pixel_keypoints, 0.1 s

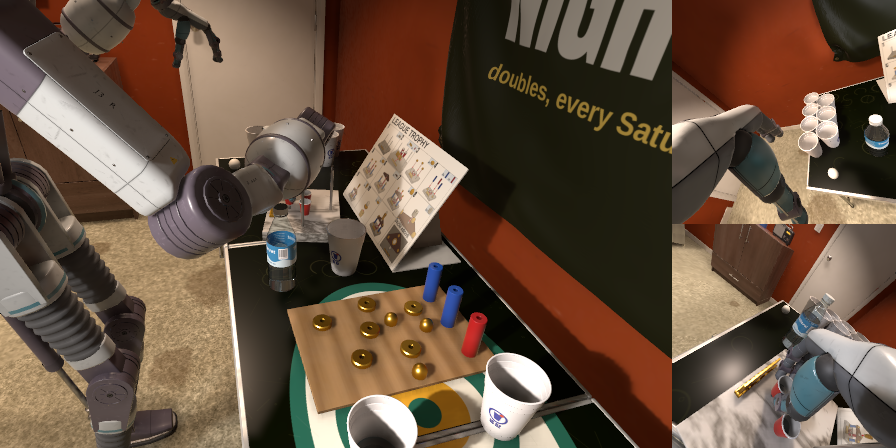R -133 -90 1178, -5 84 53, -41 -51 76, 22, tips 21 37 153, 34 78 154, 9 79 154. L -428 -511 1286, -3 84 54, -69 37 -62, 119, tips 21 14 152, 30 -130 154, 6 -130 154. Base. Camera 624, 5 -85 -52

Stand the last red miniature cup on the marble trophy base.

R452395502454457507451451497t502511497i499494498m500495498 L356190500341258500381250500 B500500500
